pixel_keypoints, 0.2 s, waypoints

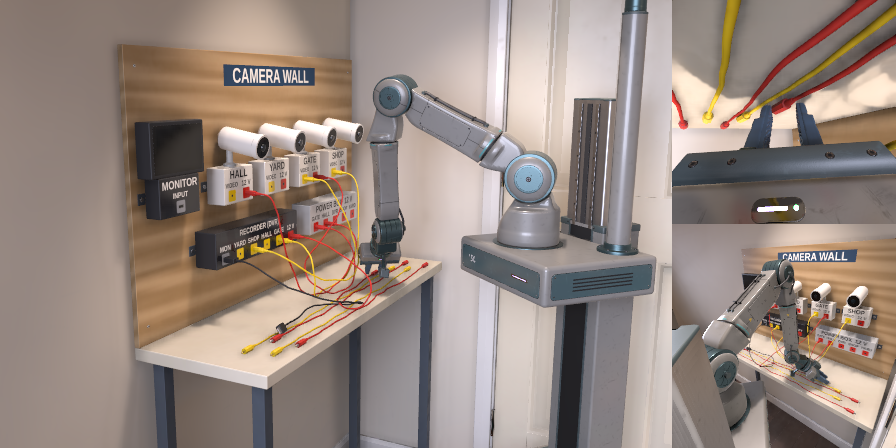R 110 130 2073, -12 51 85, -99 3 -16, 28. Base. Camera 542, 0 -98 -19

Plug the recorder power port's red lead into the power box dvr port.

R544536500541565499533566501 B500500499
